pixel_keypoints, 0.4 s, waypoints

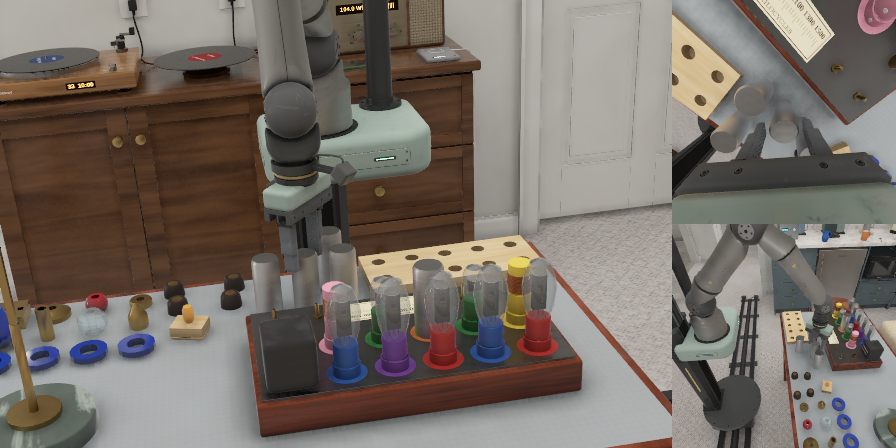R -48 46 1367, 7 92 40, -52 37 -77, 52. Base. Camera 675, -7 -92 -39

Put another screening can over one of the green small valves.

R461449506481546505455575505 B500500500
